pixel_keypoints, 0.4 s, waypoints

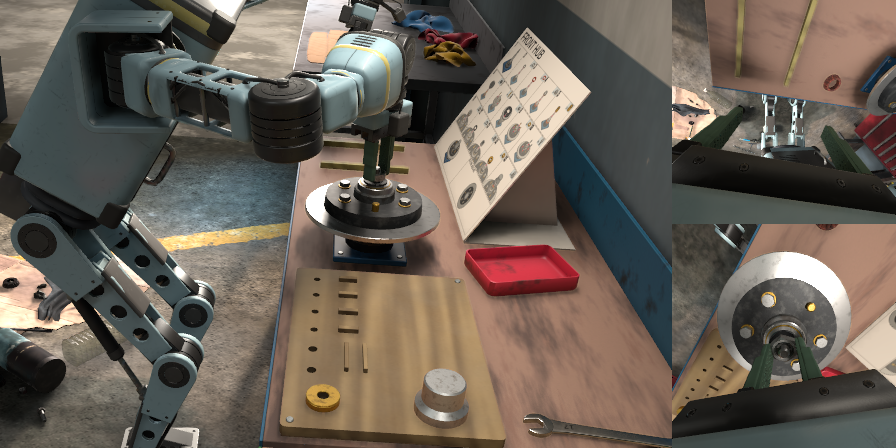R 71 -94 1363, -8 89 45, 63 -30 71, 31. L 25 -360 1721, -30 94 16, 8 19 -98, 110. Base. Camera 654, 7 -89 -45

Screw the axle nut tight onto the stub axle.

R546321500534419513545419487 L527177500 B500500500
